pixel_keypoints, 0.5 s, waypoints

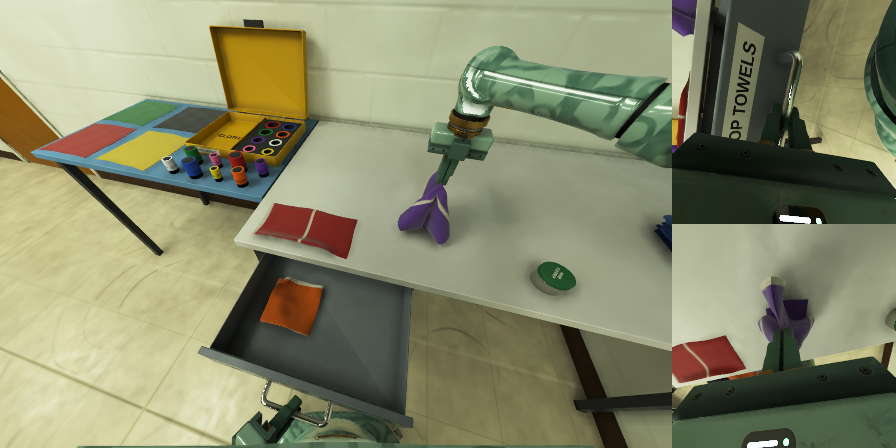R 256 -109 539, 0 66 75, 95 23 -21, 2. L -87 382 467, 55 -16 82, -14 95 28, 12. Base. Head 0 49. Camera 1300, 0 -66 -75

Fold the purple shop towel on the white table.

R622374530599442524605444527 L407858501457777497458766504 B500500500 E500500
